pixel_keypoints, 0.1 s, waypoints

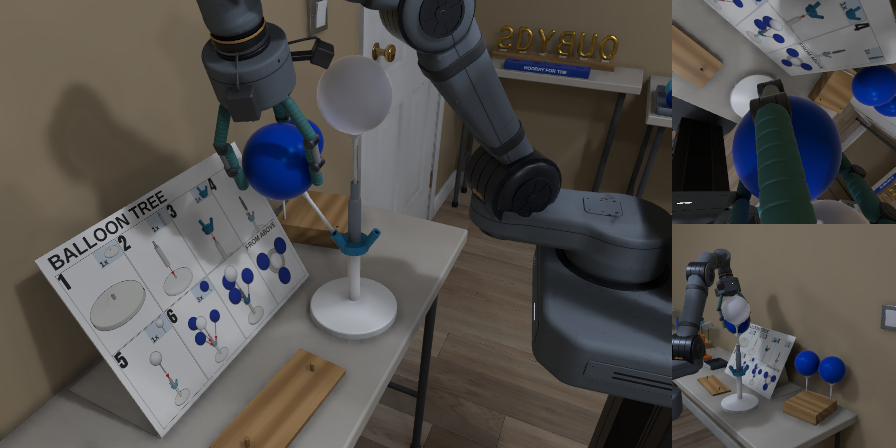R -77 -83 760, 14 61 78, -83 -35 43, 107. Base. Camera 1440, -1 -85 -53

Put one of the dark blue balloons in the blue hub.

R434333522488449521421408517 B500500500
